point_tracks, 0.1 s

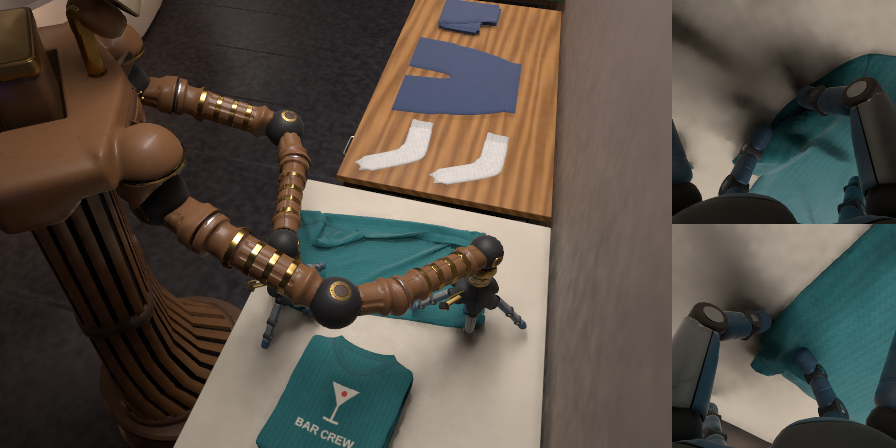R 361 264 1575, 0 70 72, 20 -70 68, 44, tips 0 -32 179, 146 0 158, 0 32 178, -146 0 157. L -113 230 1607, 5 63 78, -86 -37 36, 46, tips 0 33 178, 146 0 157, 0 -33 179, -143 0 160. Base. Camera 2131, 0 -70 -72
0: (473.4, 292.1, 1.489)
1: (465.2, 328.2, 1.553)
2: (466.3, 309.1, 1.597)
3: (0.000, -0.032, 0.179)
4: (0.146, 0.000, 0.158)
5: (0.000, 0.032, 0.178)
6: (-0.146, 0.000, 0.157)
10: (290.1, 281.3, 1.514)
11: (285.2, 299.9, 1.618)
12: (304.9, 309.8, 1.595)
13: (0.000, 0.033, 0.178)
14: (0.146, 0.000, 0.157)
15: (0.000, -0.033, 0.179)
16: (-0.143, 0.000, 0.160)
base: (0.000, 0.000, 0.000)

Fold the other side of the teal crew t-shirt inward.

0: (473.3, 292.5, 1.490)
1: (465.2, 327.4, 1.557)
2: (466.1, 310.9, 1.595)
3: (0.000, -0.027, 0.179)
5: (0.000, 0.028, 0.179)
6: (-0.147, 0.000, 0.157)
10: (290.1, 281.5, 1.514)
11: (286.3, 300.6, 1.618)
12: (303.7, 309.4, 1.597)
13: (0.000, 0.029, 0.179)
14: (0.146, 0.000, 0.158)
15: (0.000, -0.029, 0.179)
16: (-0.146, 0.000, 0.157)
